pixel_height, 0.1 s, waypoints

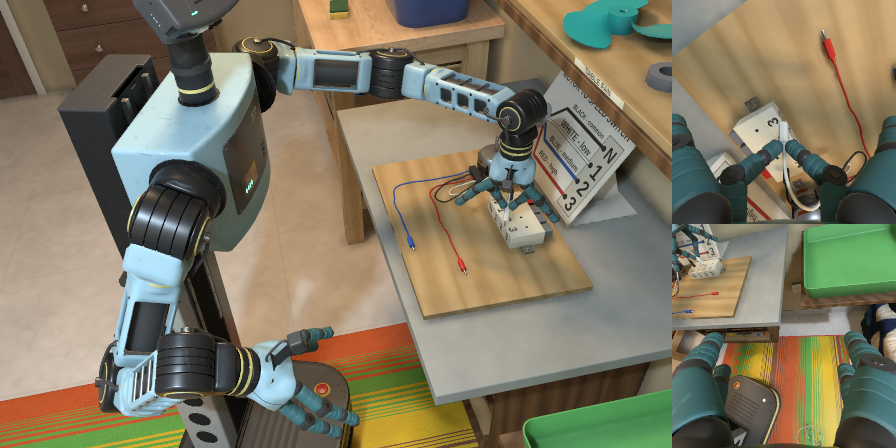R -69 730 505, 71 64 31, 24 19 -95, 112, tips 19 -66 131, 19 66 131, -19 66 131, -19 -66 131. L 276 830 959, -2 100 -3, -93 -1 36, 112, tips 19 92 115, 19 -92 115, -19 -8 130, -19 9 131. Base. Camera 947, -5 66 75, 100 8 0

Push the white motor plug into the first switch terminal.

R328379217500500500500 L510196117533517486500i500500500m500509496r499491497 B500500500
